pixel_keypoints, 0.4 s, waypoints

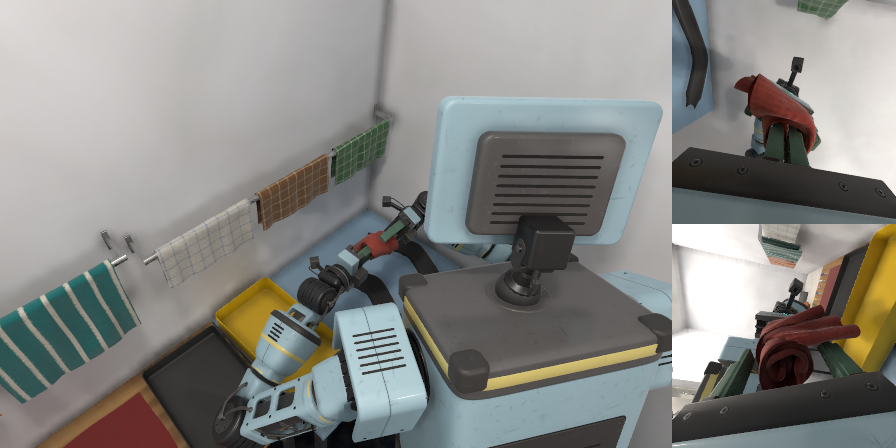R 108 53 1084, -70 49 -52, -31 45 84, 84. L 96 61 1077, 67 -50 55, 9 -68 -73, 4. Base. Camera 1099, 2 -72 -70

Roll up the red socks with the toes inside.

R569496502548518505534540499 L505573500537529497535539503 B500500500
